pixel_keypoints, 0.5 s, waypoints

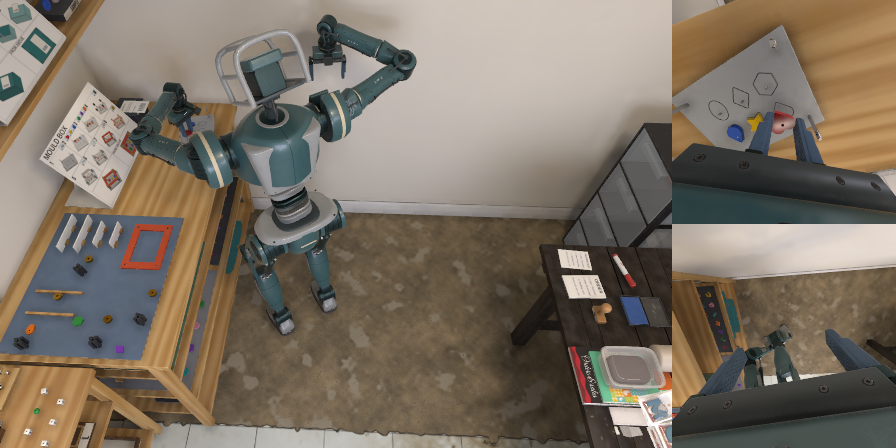R -33 -580 1797, -1 58 81, 99 -9 7, 110. L -628 -391 1943, 0 59 80, -52 69 -51, 28. Base. Camera 1402, 0 -59 -81

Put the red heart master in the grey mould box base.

R490237500 L345332506351367509355363502 B500500500
